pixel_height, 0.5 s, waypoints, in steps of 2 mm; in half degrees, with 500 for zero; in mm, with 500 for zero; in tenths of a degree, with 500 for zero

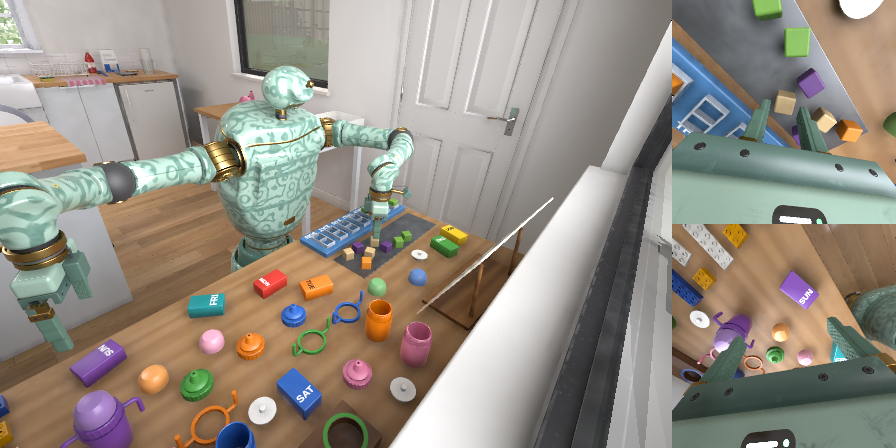R -424 429 389, 1 100 0, -35 0 94, 110. L 150 554 888, 0 100 1, -8 1 -100, 37. Base. Camera 1411, 2 51 86, 100 -4 0

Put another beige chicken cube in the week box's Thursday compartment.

R074314491 L374238414499498500500 B500500500
